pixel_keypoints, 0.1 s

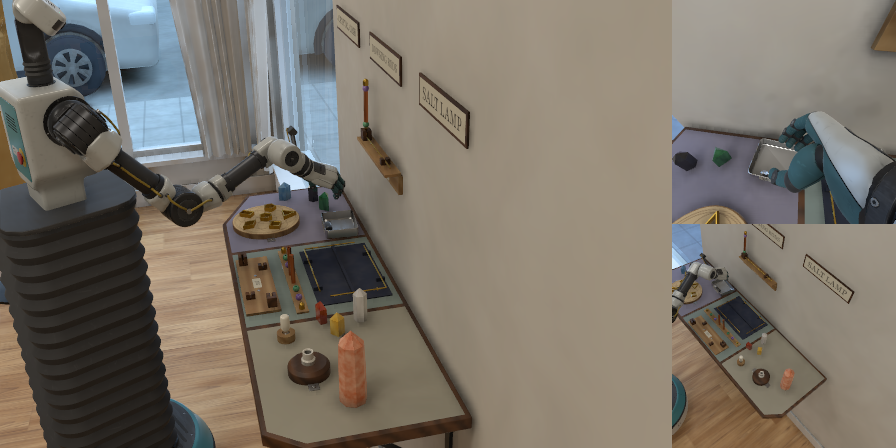R -33 -107 2246, 1 51 86, 100 -5 2, 42, tips 15 18 125, 21 75 125, 4 75 125, -13 76 122, -28 78 109. Base. Camera 1049, -4 -89 -44

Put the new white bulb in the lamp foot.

R487410501t500500500i500500500m500500500r500499500l499500500 B499495492
